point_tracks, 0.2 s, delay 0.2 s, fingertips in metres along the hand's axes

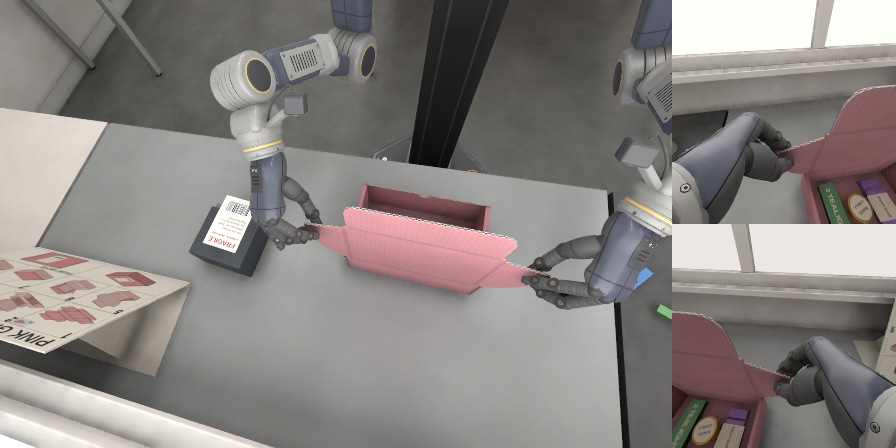R -38 8 535, 61 50 61, -41 86 -30, 2, tips 15 37 124, 21 55 125, 4 54 126, -12 50 122, -28 90 109. L 284 77 471, -48 28 83, 10 -92 37, 0, tips 16 -38 124, 23 -50 125, 4 -53 125, -13 -49 123, -27 -50 109. Base. Camera 682, -11 -38 -92
0: (255.5, 185.7, 0.462)
1: (314.6, 222.1, 0.539)
2: (308.6, 234.0, 0.532)
3 thumb: (0.015, 0.037, 0.124)
4 index: (0.021, 0.055, 0.125)
5 middle: (0.004, 0.054, 0.126)
6 ring: (-0.012, 0.050, 0.122)
7 little: (-0.028, 0.090, 0.109)
10: (638.3, 261.6, 0.371)
11: (533.0, 270.3, 0.474)
12: (534.8, 284.1, 0.467)
13 thumb: (0.016, -0.038, 0.124)
14 index: (0.023, -0.050, 0.125)
15 middle: (0.004, -0.053, 0.125)
16 ring: (-0.013, -0.049, 0.123)
17 little: (-0.027, -0.050, 0.109)
base: (0.000, 0.000, 0.000)

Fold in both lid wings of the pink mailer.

0: (271.9, 167.7, 0.471)
1: (322.2, 217.2, 0.541)
2: (314.0, 226.1, 0.537)
3 thumb: (0.019, 0.068, 0.109)
4 index: (0.020, 0.038, 0.118)
5 middle: (0.005, 0.042, 0.120)
6 ring: (-0.012, 0.044, 0.119)
7 little: (-0.028, 0.088, 0.110)
10: (623.5, 232.1, 0.384)
11: (526.0, 260.2, 0.480)
12: (531.9, 273.4, 0.472)
13 thumb: (0.019, -0.071, 0.108)
14 index: (0.019, -0.031, 0.117)
15 middle: (0.005, -0.045, 0.121)
16 ring: (-0.012, -0.042, 0.119)
17 little: (-0.027, -0.049, 0.109)
